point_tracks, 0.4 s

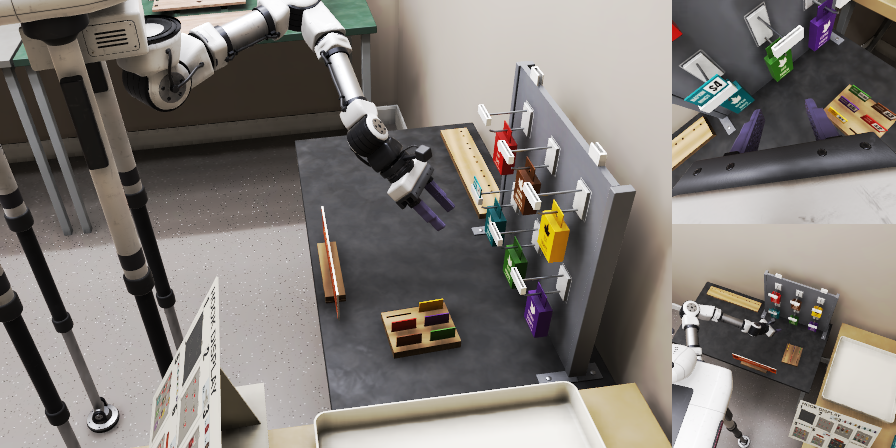R 219 -19 1406, 70 69 18, -40 58 -71, 58. Base. Camera 1769, -5 -78 -62
0: (402.0, 172.0, 1.385)
1: (447.4, 202.9, 1.434)
2: (436.5, 224.7, 1.378)
base: (0.000, 0.000, 0.000)

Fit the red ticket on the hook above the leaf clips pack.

0: (393.7, 188.7, 1.398)
1: (439.3, 227.2, 1.422)
2: (417.2, 246.2, 1.377)
